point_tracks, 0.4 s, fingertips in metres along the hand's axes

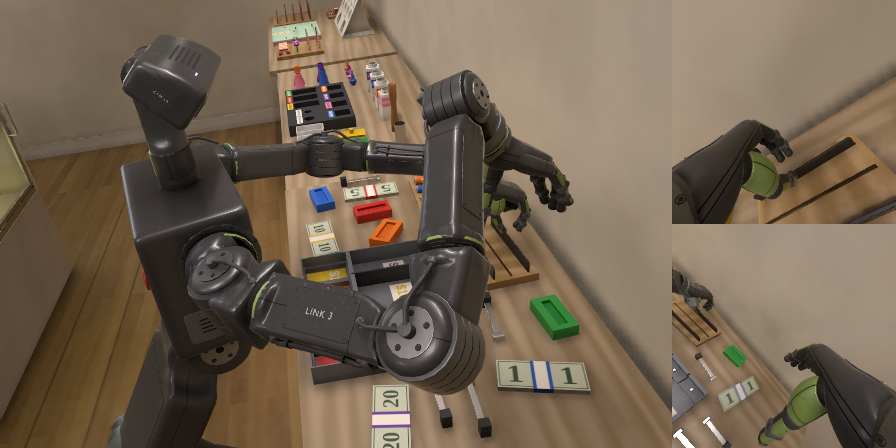R 260 -20 846, 12 84 53, 92 -29 25, 96, tips 15 -12 123, 21 106 124, 4 106 125, -13 107 122, -28 104 102. L 405 6 1347, 21 82 54, -96 27 -4, 20, tips 15 -29 124, 24 -64 125, 6 -64 126, -10 -40 66, -21 -39 60. Base. Camera 847, -12 -84 -53
0: (517.2, 133.2, 0.782)
1: (479.3, 220.7, 0.831)
2: (546.6, 197.7, 0.860)
3 thumb: (0.015, -0.012, 0.123)
4 index: (0.021, 0.106, 0.124)
5 middle: (0.004, 0.106, 0.125)
6 ring: (-0.013, 0.107, 0.122)
7 little: (-0.028, 0.104, 0.102)
10: (506.8, 181.2, 1.283)
11: (501.3, 227.9, 1.346)
12: (517.6, 223.3, 1.348)
13 thumb: (0.015, -0.029, 0.124)
14 index: (0.024, -0.064, 0.125)
15 middle: (0.006, -0.064, 0.126)
16 ring: (-0.010, -0.040, 0.066)
17 little: (-0.021, -0.039, 0.060)
base: (0.000, 0.000, 0.000)

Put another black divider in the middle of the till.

0: (517.4, 133.4, 0.782)
1: (479.5, 220.9, 0.831)
2: (546.8, 197.9, 0.860)
10: (506.0, 194.4, 1.302)
11: (500.8, 240.0, 1.365)
12: (516.9, 235.3, 1.366)
